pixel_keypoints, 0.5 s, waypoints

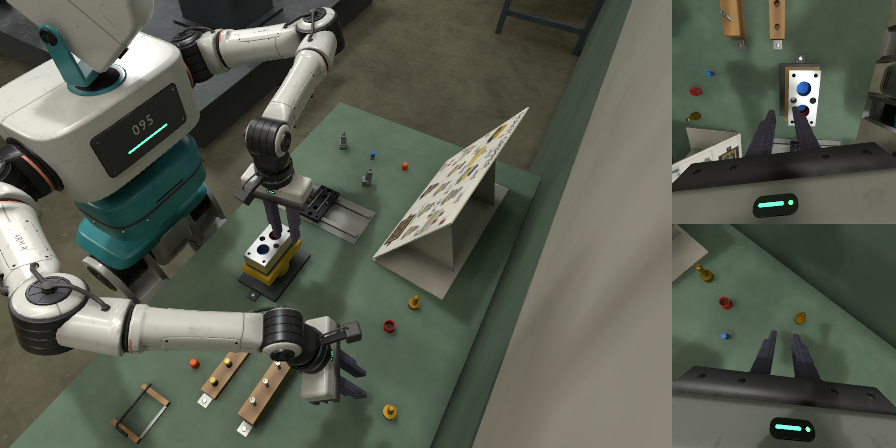R 42 300 790, 47 54 70, -2 79 -61, 28. L -107 20 904, 3 64 77, -93 -27 26, 31. Base. Camera 882, 1 -60 -80

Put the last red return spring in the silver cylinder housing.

R491706500521716500521755500 L488505497484570476512562490 B500500500
